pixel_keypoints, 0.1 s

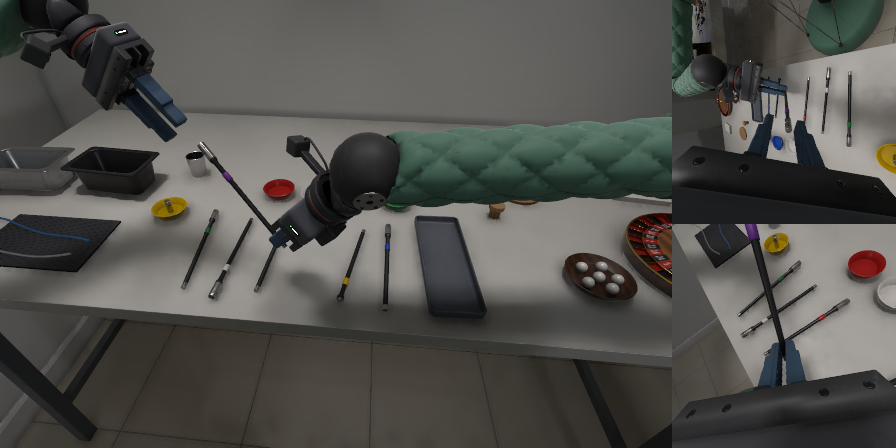R -86 20 565, -59 39 71, 51 -51 69, 7. L -234 -141 511, 65 72 25, -65 35 67, 30. Camera 462, 0 -77 -63

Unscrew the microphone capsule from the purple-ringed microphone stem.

R491465502440519497447507489 L267244501329362502340335499
